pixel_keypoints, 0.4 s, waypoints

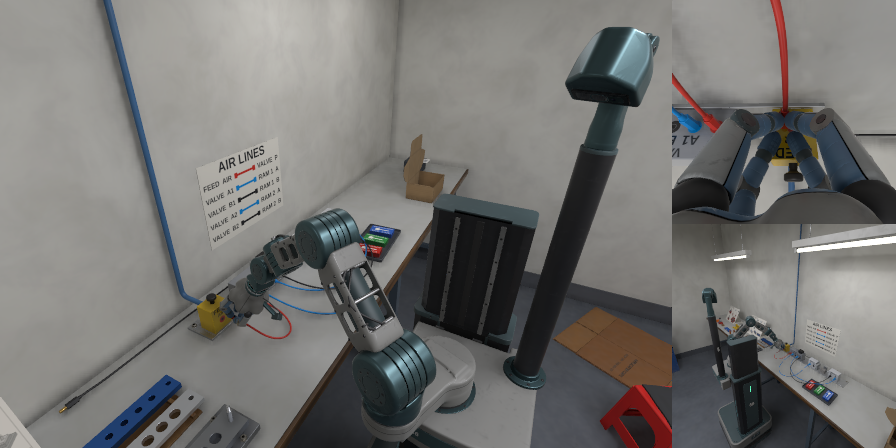R -292 267 1094, -47 60 64, -87 -19 -46, 12, tips 0 -13 160, 14 0 160, 0 18 158, -18 0 158. Base. Camera 822, -1 -88 -47

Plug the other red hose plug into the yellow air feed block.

R408609503399638500392638505t500524486i468500480m500499500r500500500 B500500500
